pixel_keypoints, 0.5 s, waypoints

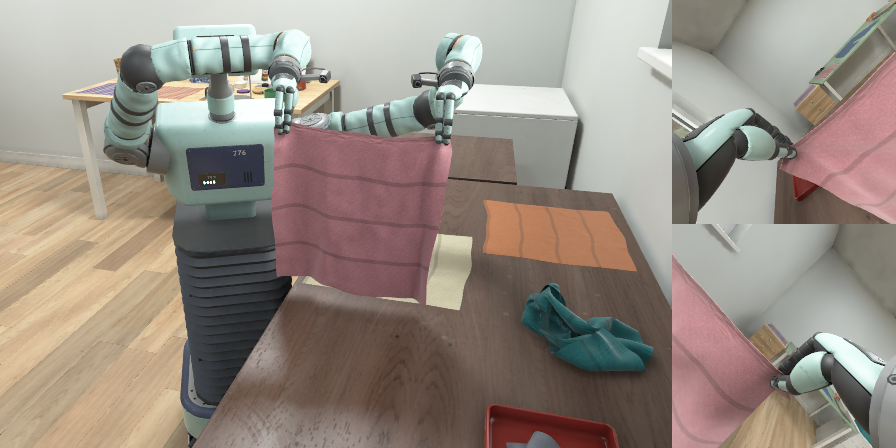R -93 -177 1014, -3 100 -1, -5 -1 -100, 0, tips 11 32 105, 15 41 105, 3 40 105. L 184 -150 953, -10 99 0, 21 2 98, 0, tips 14 -39 105, 16 -46 106, 4 -37 105. Base. Camera 1437, 0 -90 -43

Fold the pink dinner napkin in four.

R445281510444378510441375510t503517494i501490496m501496497 L605293504597396505597394505t501483493i500514495m500504498 B500500500
